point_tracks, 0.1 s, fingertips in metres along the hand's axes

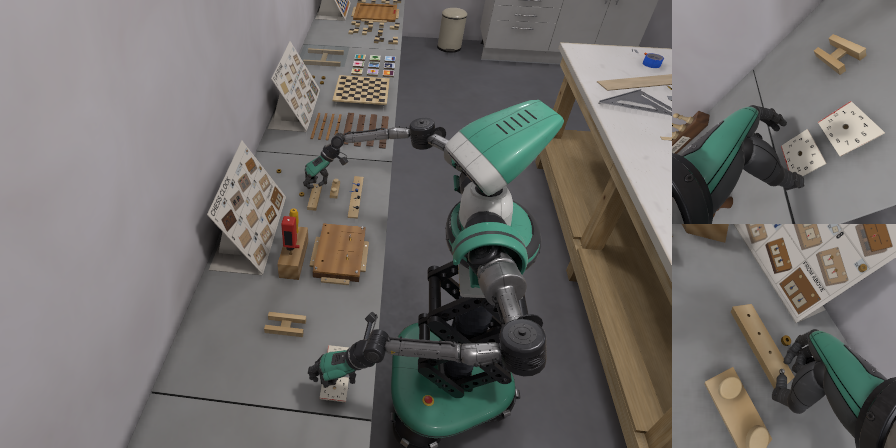R -82 -151 2034, 0 72 69, -92 26 -28, 8, tips 18 30 107, 18 64 108, 7 43 74, -10 40 66, -22 39 59. L -5 416 1334, -1 73 68, 99 9 -9, 84, tips 15 3 125, 24 -96 125, 6 -96 125, -10 -40 66, -21 -39 60. Base. Camera 2155, 1 -73 -68
0: (314.3, 163.0, 1.951)
1: (318.3, 185.5, 2.038)
2: (311.8, 187.2, 2.030)
3 thumb: (0.018, 0.030, 0.107)
4 index: (0.018, 0.064, 0.108)
5 middle: (0.007, 0.043, 0.074)
6 ring: (-0.010, 0.040, 0.066)
7 little: (-0.022, 0.039, 0.059)
10: (333.2, 351.9, 1.252)
11: (352.1, 378.9, 1.329)
12: (314.2, 374.3, 1.338)
13 thumb: (0.015, 0.003, 0.125)
14 index: (0.024, -0.096, 0.125)
15 middle: (0.006, -0.096, 0.125)
16 ring: (-0.010, -0.040, 0.066)
17 little: (-0.021, -0.039, 0.060)
base: (0.000, 0.000, 0.000)

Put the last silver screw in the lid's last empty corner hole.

0: (314.4, 163.3, 1.951)
1: (318.2, 185.9, 2.038)
2: (312.0, 187.5, 2.031)
3 thumb: (0.018, 0.032, 0.107)
4 index: (0.018, 0.062, 0.108)
10: (333.2, 351.9, 1.252)
11: (352.1, 378.9, 1.329)
12: (314.3, 374.3, 1.338)
13 thumb: (0.015, 0.002, 0.125)
15 middle: (0.006, -0.095, 0.125)
16 ring: (-0.010, -0.040, 0.065)
